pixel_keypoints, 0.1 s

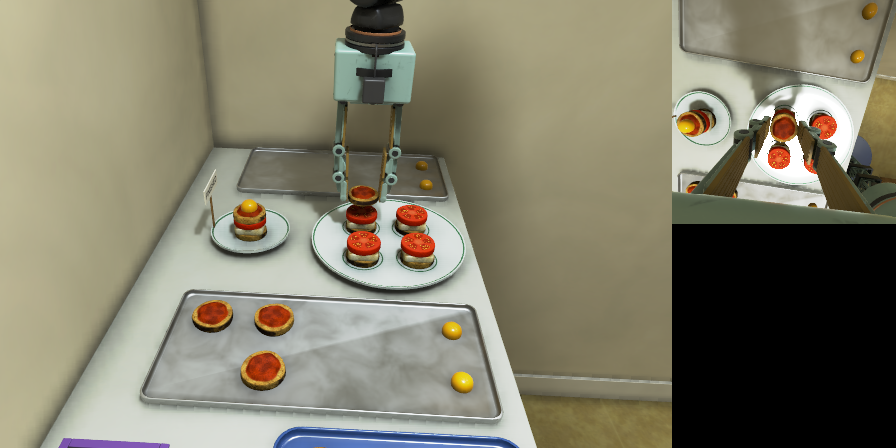R 49 -68 880, -4 84 54, 100 4 1, 55. Camera 521, 3 -83 -55

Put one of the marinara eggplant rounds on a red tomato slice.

R530346499507441500545442500
